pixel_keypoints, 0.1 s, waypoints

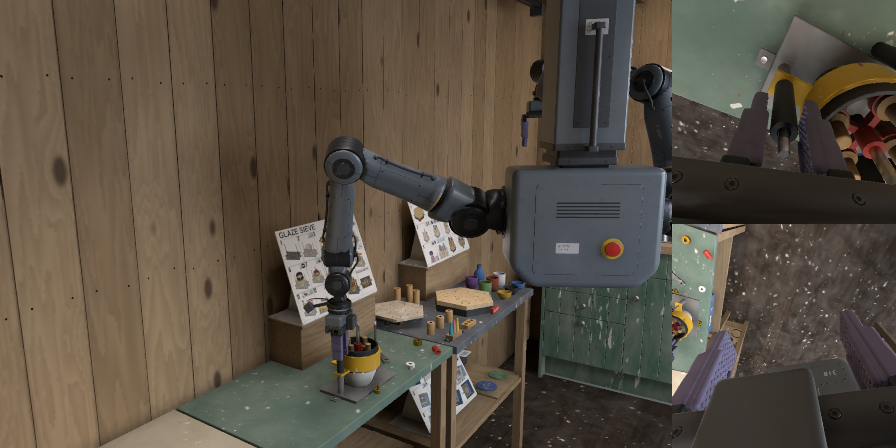R 622 -246 1692, 2 98 18, 99 0 -15, 94. L 12 363 1578, 3 98 18, 38 -18 91, 29. Base. Camera 774, -2 -98 -18

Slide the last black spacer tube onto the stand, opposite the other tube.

R706316500 L502630500506686500500696500 B500500500
